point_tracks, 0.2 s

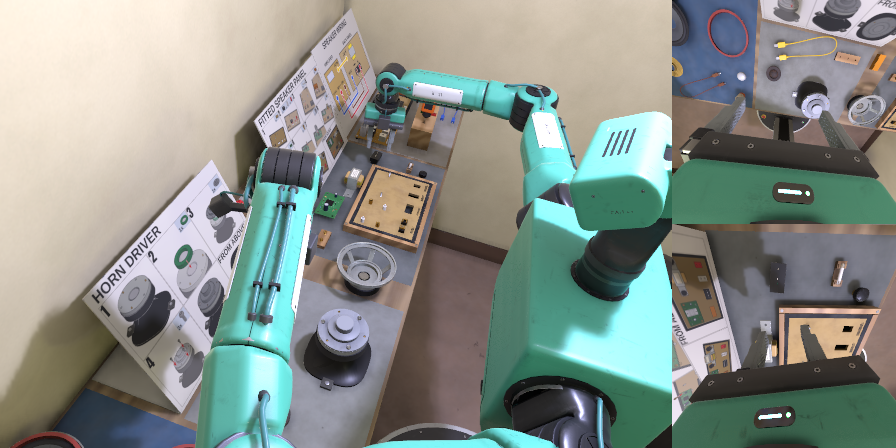R 127 -233 1536, -11 74 66, 99 16 -2, 48. L -85 94 802, -12 73 67, 30 -61 73, 110. Base. Camera 950, 12 -73 -67
0: (384.9, 107.6, 1.456)
1: (366.6, 142.0, 1.537)
2: (389.4, 145.5, 1.536)
10: (284.2, 227.3, 0.722)
11: (295.0, 256.2, 0.849)
12: (263.0, 315.7, 0.754)
base: (0.000, 0.000, 0.000)

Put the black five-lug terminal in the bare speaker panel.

0: (384.2, 108.3, 1.504)
1: (366.5, 140.4, 1.589)
2: (388.0, 146.0, 1.580)
10: (284.2, 227.5, 0.722)
11: (295.0, 256.3, 0.849)
12: (263.0, 315.9, 0.754)
